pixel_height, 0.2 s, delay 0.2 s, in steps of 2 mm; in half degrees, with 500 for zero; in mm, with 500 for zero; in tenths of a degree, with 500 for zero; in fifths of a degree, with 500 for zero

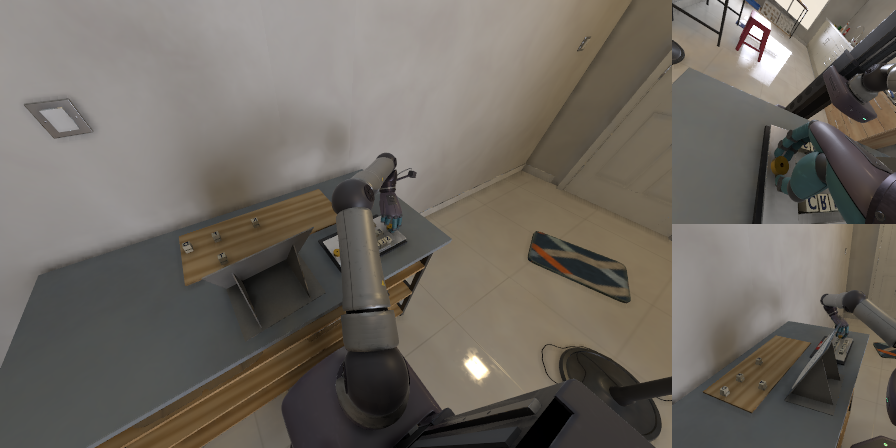R 214 618 620, 0 100 0, 19 0 -98, 22, tips 7 27 124, 25 62 125, 6 66 125, -10 40 57, -22 40 52. Base. Head -31 44. Camera 1409, 0 70 71, 100 0 0

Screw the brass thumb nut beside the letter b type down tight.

R389224396500436500515t507494500i499511500m500507500r500501507l501499505 B500500500
